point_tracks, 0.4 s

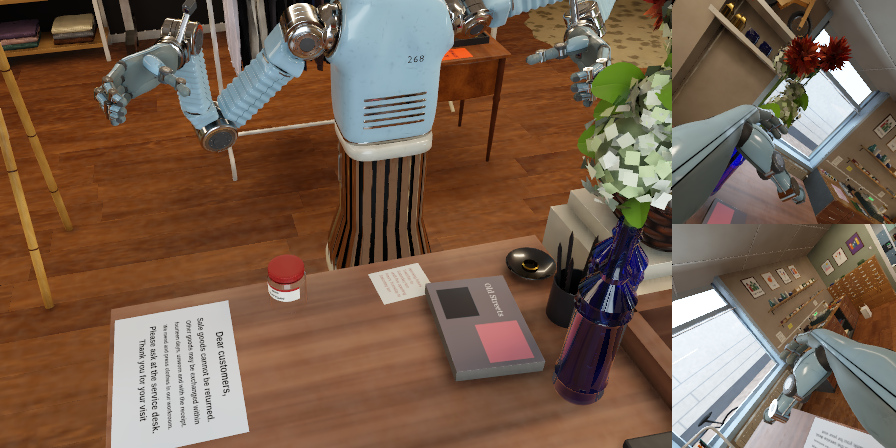R -312 -216 1110, 61 62 -48, -77 32 -56, 98, tips 16 32 128, 25 146 128, 6 147 127, -11 147 122, -28 150 106. L 380 -267 1129, -92 35 -19, -36 -50 79, 105, tips 16 -28 127, 25 -150 128, 6 -151 127, -11 -152 122, -28 -154 105. Camera 988, -2 -79 -62
0: (119.1, 60.0, 1.167)
1: (182.4, 88.4, 1.142)
2: (118.3, 103.4, 1.077)
3: (0.016, 0.032, 0.128)
4: (0.025, 0.146, 0.128)
5: (0.006, 0.147, 0.127)
6: (-0.011, 0.147, 0.122)
7: (-0.028, 0.150, 0.106)
10: (613.4, 47.8, 1.152)
11: (533.6, 57.6, 1.178)
12: (579.0, 80.4, 1.079)
13: (0.016, -0.028, 0.127)
14: (0.025, -0.150, 0.128)
15: (0.006, -0.151, 0.127)
16: (-0.011, -0.152, 0.122)
17: (-0.028, -0.154, 0.105)

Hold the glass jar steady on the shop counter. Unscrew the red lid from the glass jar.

0: (126.4, 93.3, 1.154)
1: (189.8, 132.1, 1.145)
2: (127.0, 150.8, 1.081)
3: (0.016, 0.033, 0.129)
4: (0.025, 0.146, 0.127)
10: (608.4, 81.8, 1.201)
11: (531.1, 85.9, 1.245)
12: (564.6, 114.2, 1.142)
13: (0.016, -0.027, 0.127)
14: (0.025, -0.151, 0.128)
15: (0.006, -0.152, 0.127)
